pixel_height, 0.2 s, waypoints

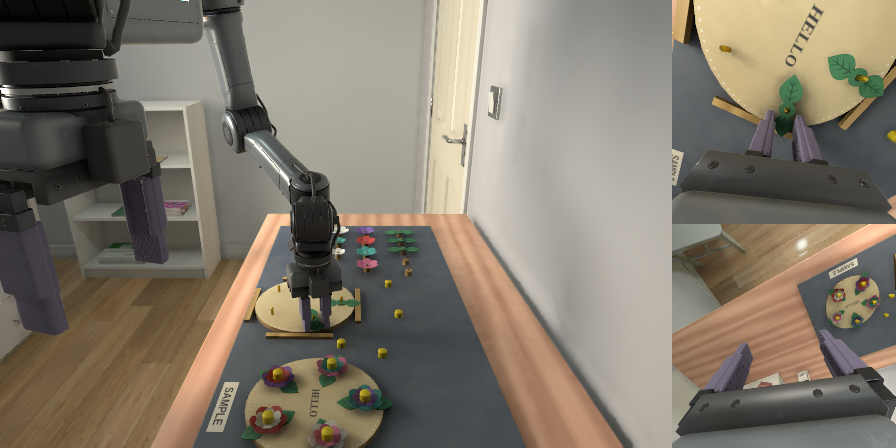R -175 157 297, 0 100 0, 30 0 96, 94. L -46 495 741, 0 100 0, 96 0 28, 27. Base. Camera 530, 0 37 93, 100 1 0

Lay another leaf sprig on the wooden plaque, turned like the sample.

R102275374 L315321034500500500515 B500500500
